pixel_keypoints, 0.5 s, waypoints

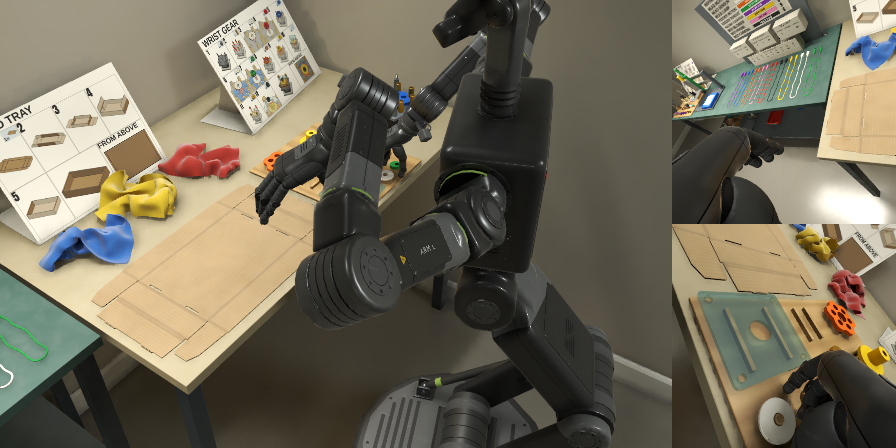R 129 -132 1789, 3 77 64, -100 2 2, 44, tips 15 7 125, 15 88 126, 7 44 74, -10 40 66, -22 39 59. L -56 -29 1106, 3 77 63, 100 -7 4, 96, tips 15 12 123, 21 -106 124, 4 -106 125, -13 -107 122, -28 -104 102. Base. Camera 1069, -3 -77 -64

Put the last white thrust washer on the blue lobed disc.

R549365500558423500538423500t500505500i500490500m499500500r500500500l501500500 L459378500499469500428475500 B500500500
